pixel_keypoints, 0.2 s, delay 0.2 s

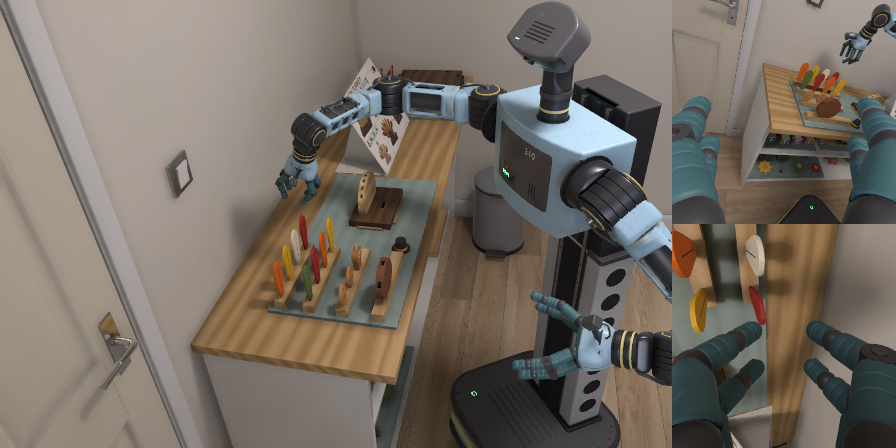R -107 -84 1657, -19 66 73, -95 -31 3, 34, tips 19 -25 131, 19 25 131, -19 25 131, -19 -26 131. L 338 192 1056, -81 -4 59, 38 -80 46, 112, tips 19 66 131, 19 -66 131, -19 -66 131, -19 66 131. Base. Camera 1125, -10 -81 -58

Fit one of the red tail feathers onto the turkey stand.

R471439533471487531458481531t500508500i500492500m500492500r500508500 L767681500702615500684716500 B500500500
